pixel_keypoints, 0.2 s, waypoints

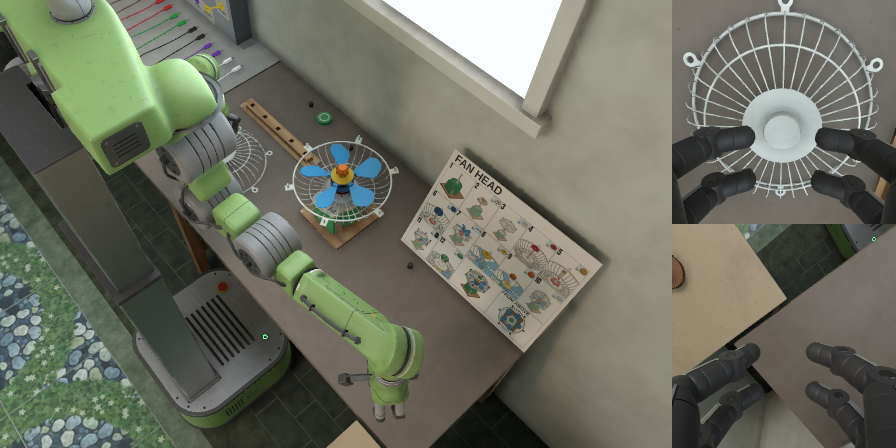R 94 335 1140, 0 53 85, -12 -84 53, 36, tips 19 -26 147, 18 26 146, -18 26 147, -18 -26 147. L -329 -234 1621, 0 53 85, 69 -61 39, 42, tips 18 29 131, 18 -28 130, -18 -29 131, -18 29 130. Base. Camera 1350, 0 -54 -84

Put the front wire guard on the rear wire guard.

R551725500549777499544730501t500500500i500500500m500500500r500501500 L375337510392371511373391509i500500500m500500500r500500500 B500500500
